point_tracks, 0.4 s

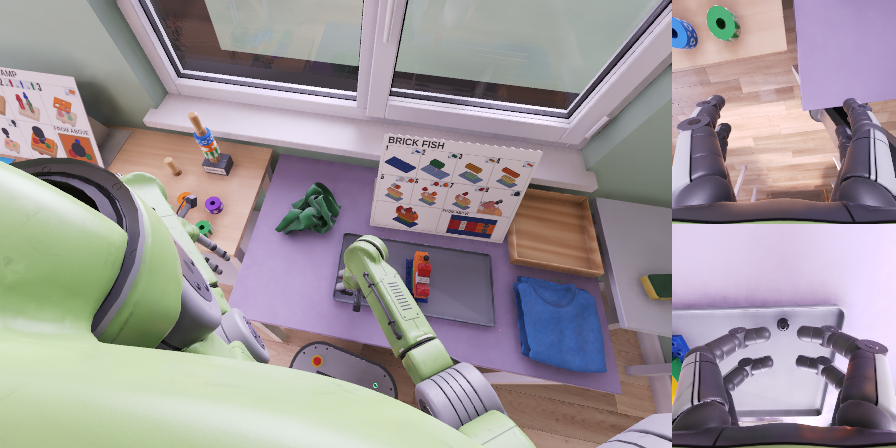R 65 187 877, 0 46 89, -99 -15 8, 25, tips 18 -20 130, 18 21 130, -18 20 130, -18 -20 131. L -344 72 747, 0 47 89, 94 31 -16, 126, tips 18 74 147, 18 -74 147, -18 -74 147, -18 74 147. Base. Camera 892, 0 -46 -89
0: (360.6, 275.2, 0.770)
1: (365.4, 289.6, 0.875)
2: (349.8, 287.0, 0.878)
3: (0.018, -0.020, 0.130)
4: (0.018, 0.021, 0.130)
5: (-0.018, 0.020, 0.130)
6: (-0.018, -0.020, 0.131)
10: (170.8, 230.8, 0.641)
11: (220.3, 262.6, 0.735)
12: (168.8, 242.9, 0.759)
13: (0.018, 0.074, 0.147)
14: (0.018, -0.074, 0.147)
15: (-0.018, -0.074, 0.147)
16: (-0.018, 0.074, 0.147)
base: (0.000, 0.000, 0.000)

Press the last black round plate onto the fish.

0: (360.6, 276.3, 0.783)
1: (365.4, 290.4, 0.888)
2: (349.8, 287.8, 0.891)
6: (-0.018, -0.020, 0.130)
10: (170.9, 230.8, 0.641)
11: (220.3, 262.6, 0.735)
12: (168.9, 242.9, 0.759)
